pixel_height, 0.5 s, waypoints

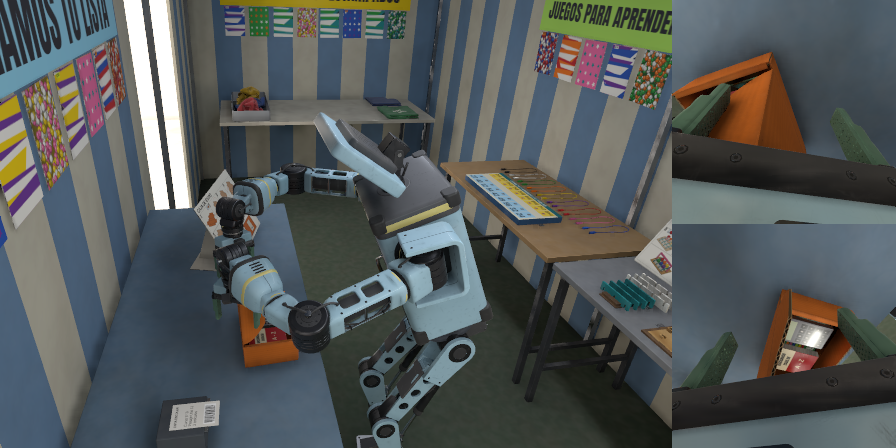R -298 863 1327, 4 99 -11, 71 5 70, 110. L -250 882 1091, 0 100 0, -96 0 28, 110. Base. Camera 1041, 2 46 89, 100 -4 0

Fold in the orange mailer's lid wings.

R211268180491500498500 L237321148499500500500 B500500500
